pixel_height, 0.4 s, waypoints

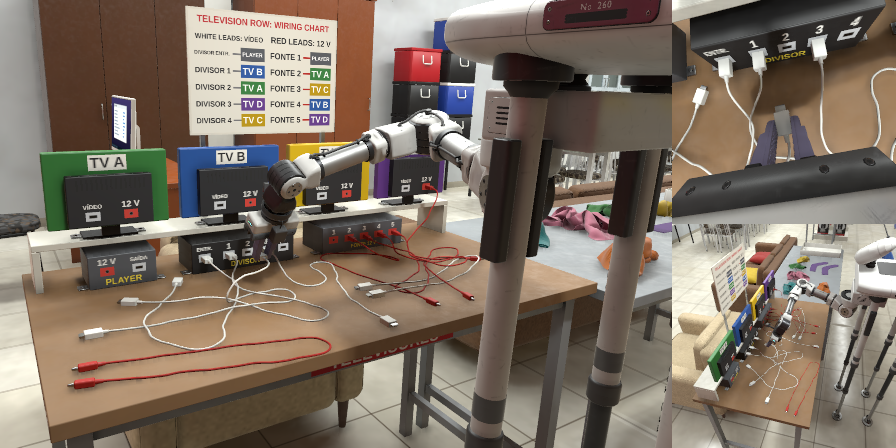R -162 390 1237, -29 87 41, 82 0 57, 20. Base. Camera 467, 1 25 97, 100 -3 0

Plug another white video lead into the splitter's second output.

R255256046501506499480 B500500500
